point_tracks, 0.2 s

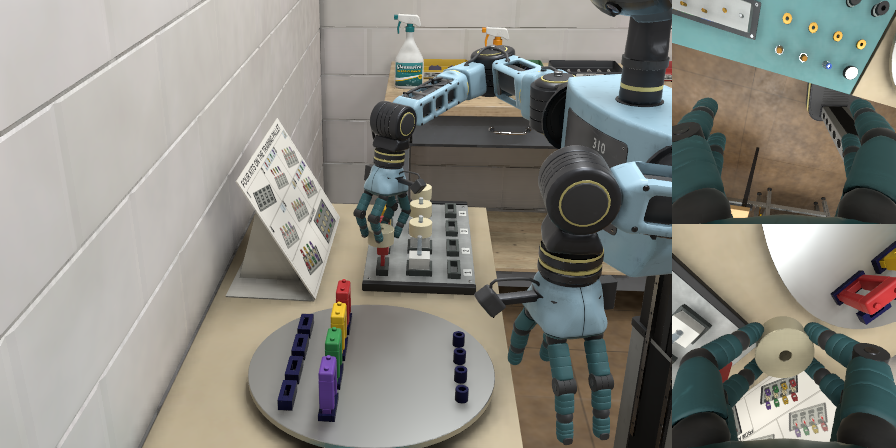R 89 14 1598, -9 95 31, -70 17 -69, 33, tips 19 -25 130, 19 25 131, -19 25 131, -19 -25 131. L 227 168 837, 2 91 42, -16 -41 90, 112, tips 19 66 131, 19 -66 131, -19 -66 131, -19 66 131. Base. Camera 843, -2 -91 -42
0: (386.6, 171.1, 1.560)
1: (389.0, 227.6, 1.617)
2: (371.1, 232.3, 1.579)
3: (0.019, -0.025, 0.130)
4: (0.019, 0.025, 0.131)
5: (-0.019, 0.025, 0.131)
6: (-0.019, -0.025, 0.131)
10: (566.3, 284.3, 0.787)
11: (530.2, 351.0, 0.896)
12: (582.5, 426.8, 0.778)
13: (0.019, 0.066, 0.131)
14: (0.019, -0.066, 0.131)
15: (-0.019, -0.066, 0.131)
16: (-0.019, 0.066, 0.131)
base: (0.000, 0.000, 0.000)

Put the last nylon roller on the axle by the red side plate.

0: (403.8, 151.2, 1.615)
1: (403.8, 207.0, 1.667)
2: (389.0, 208.9, 1.646)
3: (0.019, -0.012, 0.126)
4: (0.019, 0.006, 0.124)
5: (-0.019, 0.006, 0.125)
6: (-0.019, -0.006, 0.124)
10: (566.4, 284.3, 0.787)
11: (530.5, 351.2, 0.896)
12: (582.8, 426.8, 0.778)
